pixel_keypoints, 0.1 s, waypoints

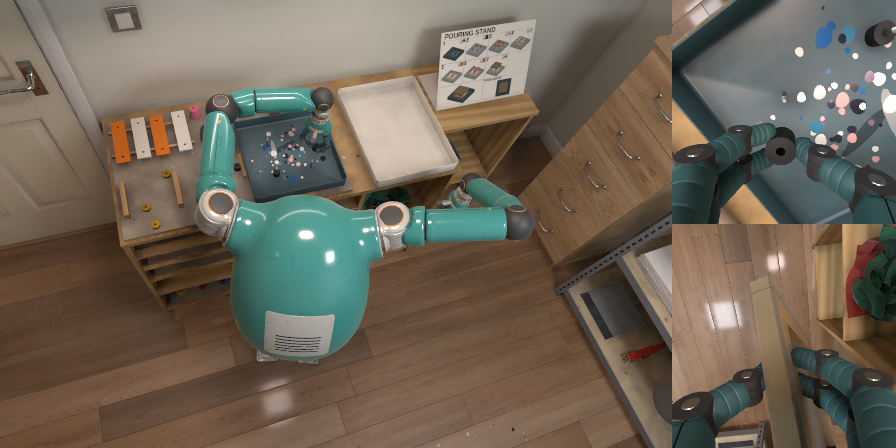R 406 -24 1757, -13 45 89, -25 -88 41, 9, tips 0 -13 144, 12 13 145, -12 12 146. L -71 -271 1669, -13 45 88, -95 -31 3, 12, tips 0 15 145, 12 -14 147, -12 -14 146. Base. Camera 1476, 13 -45 -88

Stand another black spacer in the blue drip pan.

R621464501611492502609485499t500519491i500480490m500485493 L482353508475383507481387507t500485493i500512495m500512496 B500500500
